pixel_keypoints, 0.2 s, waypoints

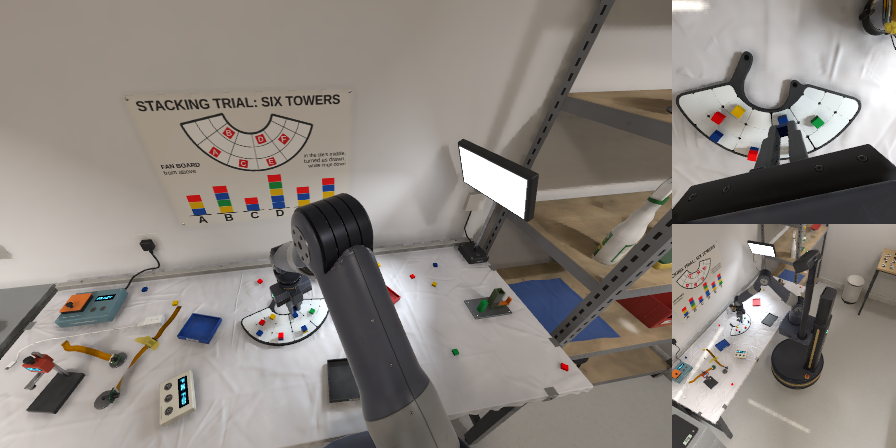R -130 262 810, 0 79 62, 83 -34 44, 14. Base. Head -8 38. Camera 758, 0 -79 -62

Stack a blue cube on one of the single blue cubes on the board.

R455592512455630515460626507 B500500500
